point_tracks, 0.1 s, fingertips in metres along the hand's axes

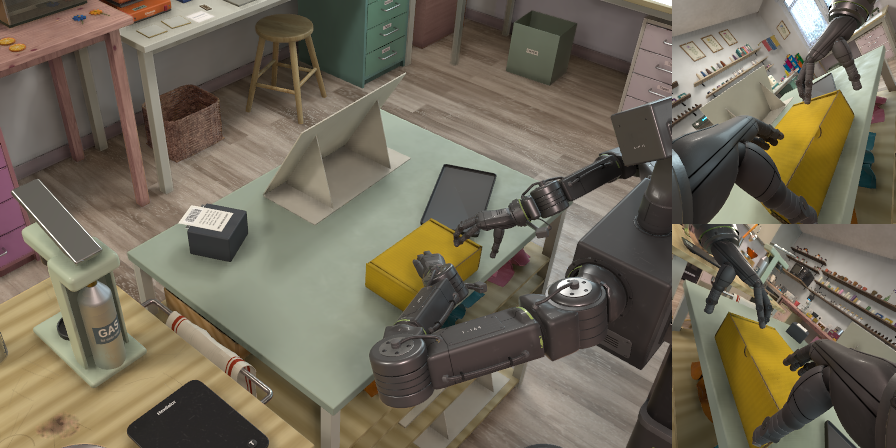R 325 56 1750, -36 77 52, -93 -32 -16, 80, tips 13 -7 104, 18 86 105, 4 86 105, -10 86 102, -23 85 87. L 218 126 1661, 4 51 86, 14 85 -51, 81, tips 13 10 103, 18 -89 104, 4 -89 105, -11 -90 102, -24 -87 86. Base. Camera 2027, 1 -78 -62
0: (498.7, 206.6, 1.687)
1: (493.7, 253.8, 1.758)
2: (455.0, 240.1, 1.742)
3 thumb: (0.013, -0.007, 0.104)
4 index: (0.018, 0.086, 0.105)
5 middle: (0.004, 0.086, 0.105)
6 ring: (-0.010, 0.086, 0.102)
7 little: (-0.023, 0.085, 0.087)
10: (438.3, 254.4, 1.558)
11: (438.7, 300.6, 1.635)
12: (429.1, 260.3, 1.686)
13 thumb: (0.013, 0.010, 0.103)
14 index: (0.018, -0.089, 0.104)
15 middle: (0.004, -0.089, 0.105)
16 ring: (-0.011, -0.090, 0.102)
17 little: (-0.024, -0.087, 0.086)
base: (0.000, 0.000, 0.000)

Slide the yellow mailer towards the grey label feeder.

0: (498.0, 209.6, 1.691)
1: (492.9, 256.7, 1.761)
2: (454.5, 242.9, 1.746)
3 thumb: (0.012, -0.007, 0.105)
7 little: (-0.023, 0.085, 0.088)
10: (436.6, 257.8, 1.560)
11: (437.1, 303.9, 1.638)
12: (427.9, 263.5, 1.689)
14 index: (0.017, -0.089, 0.104)
16 ring: (-0.010, -0.091, 0.102)
17 little: (-0.024, -0.088, 0.086)
